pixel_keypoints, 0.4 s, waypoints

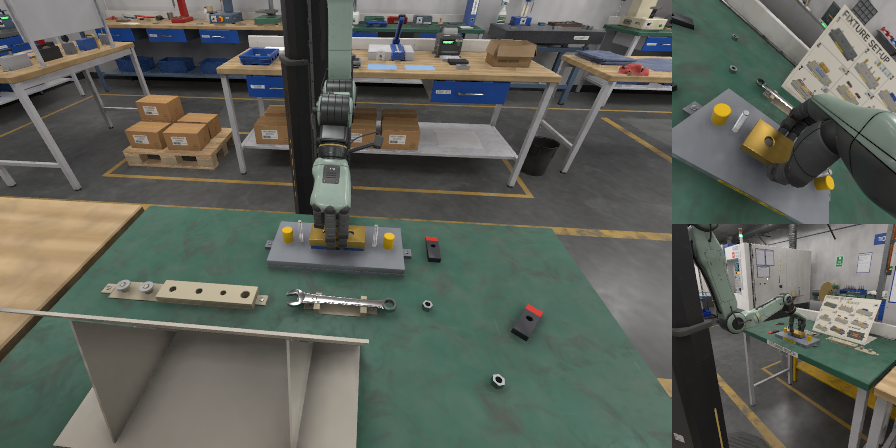R 4 20 710, -1 78 62, -8 62 -78, 50, tips 20 19 149, 31 88 150, 9 88 151, -13 52 68. Base. Camera 1367, 0 -78 -62

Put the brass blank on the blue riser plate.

R502443500502499493499523507t501499500m500500500r500499500
